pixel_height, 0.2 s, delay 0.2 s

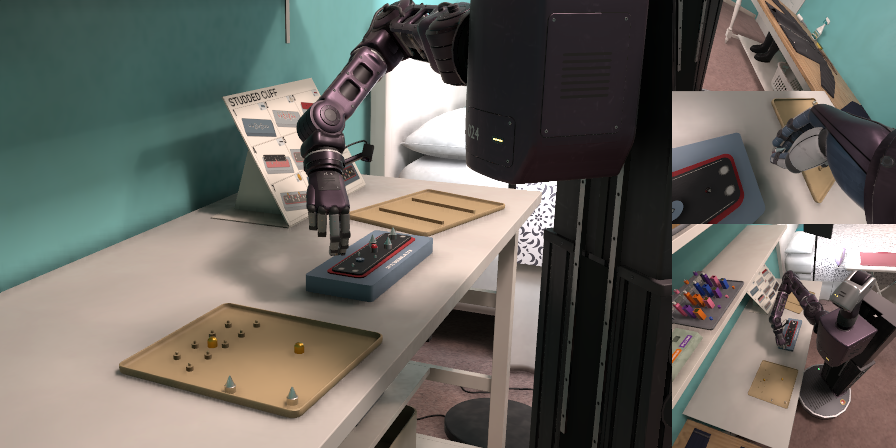R 1 383 1216, 0 100 0, 14 0 -99, 7, tips 13 29 105, 20 47 105, 5 49 105, -8 35 49, -18 34 44. Base. Camera 475, 0 27 96, 100 0 0

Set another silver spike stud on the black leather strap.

R366232089500500499493t500508498i499495498m500496499r500500499l500500500 B500500500
